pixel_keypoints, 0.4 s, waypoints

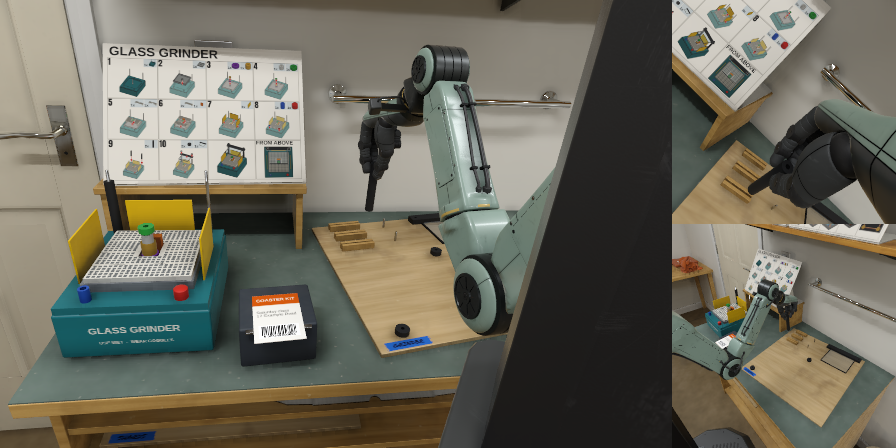R 79 -114 877, -9 81 57, -33 -57 75, 8, tips 19 42 148, 31 67 150, 8 70 150, -13 51 68. Base. Camera 509, 5 -90 -44

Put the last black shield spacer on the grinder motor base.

R499292372492393385489386380t501510497i498495498m500495498r500499500 B500500500
